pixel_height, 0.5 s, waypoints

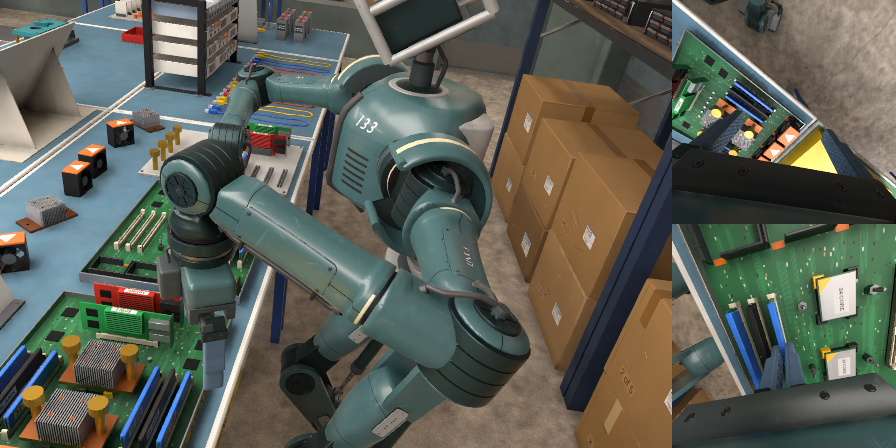R -156 645 1024, 0 100 -1, -100 0 9, 6. L -99 461 497, 0 100 0, 37 0 -93, 110. Base. Camera 679, 6 50 86, 99 -12 0

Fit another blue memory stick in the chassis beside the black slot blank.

R224230037501500501515 L202339218 B500500500
